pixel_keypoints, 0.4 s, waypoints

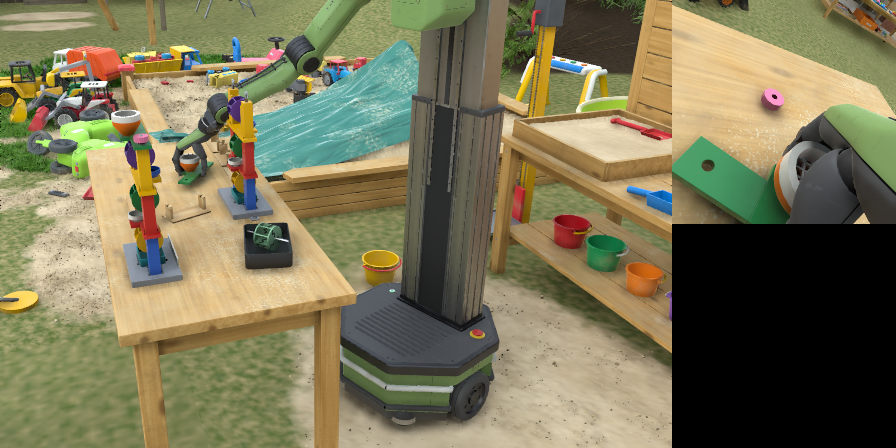R -435 -158 2134, 1 91 40, -98 -7 18, 55, tips 15 10 125, 21 80 126, 4 79 126, -13 78 122. Base. Camera 776, 1 -91 -42

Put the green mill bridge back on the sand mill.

R352364499364421501347420499t501524496i500486498m501494498r500499500 B500500500
